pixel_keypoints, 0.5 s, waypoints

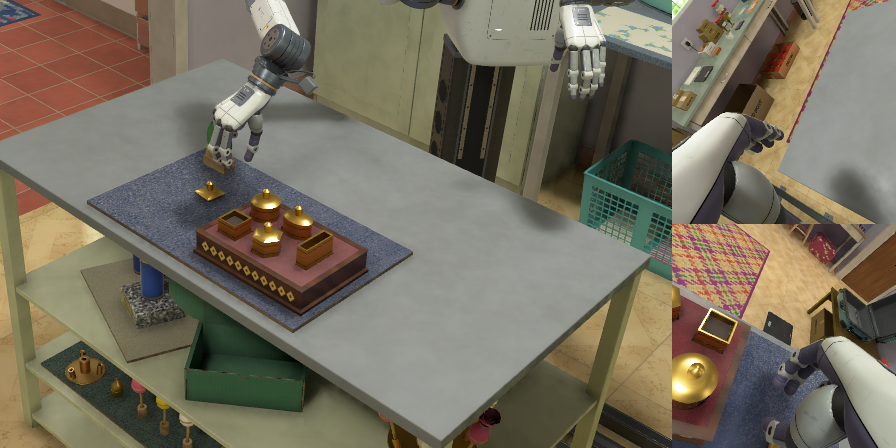R -184 -123 1902, -10 83 55, -78 28 -56, 31, tips 15 24 124, 24 69 125, 6 70 125, -10 40 63, -21 39 58. L 436 -276 1933, -7 83 55, -17 -55 82, 96, tips 15 12 123, 21 -106 124, 4 -106 125, -13 -107 122, -28 -104 102. Base. Camera 1087, 7 -83 -55

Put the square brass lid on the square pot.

R376326541385404539366413540t500499500i501501500m500500500r500500503l500500500 L739194500 B500500500
